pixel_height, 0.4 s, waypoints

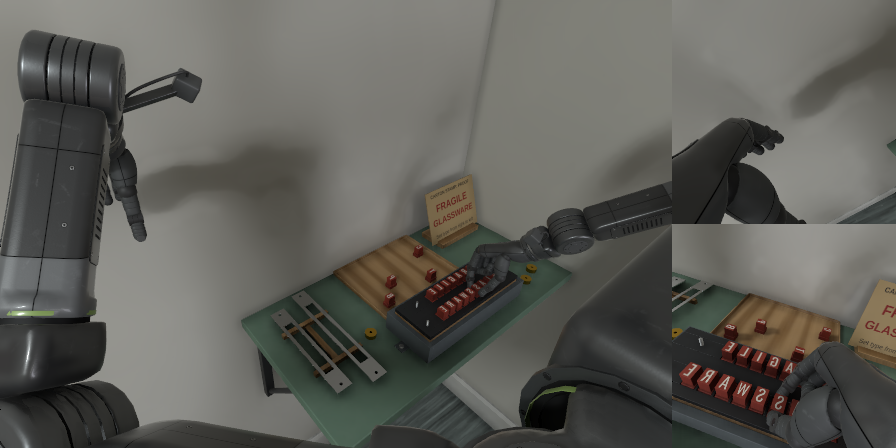R 312 628 685, -35 90 -24, -59 -1 81, 6, tips 16 31 124, 16 60 125, 6 45 63, -10 42 56, -22 42 51. L -279 290 463, 0 100 0, 61 0 -79, 96, tips 15 12 123, 21 -106 124, 4 -106 125, -13 -107 122, -28 -104 102. Base. Camera 704, 0 56 83, 100 0 0

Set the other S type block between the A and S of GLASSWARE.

R476286075500500500502t500499500i500502500m500499500r500500500l501500500 B500500500
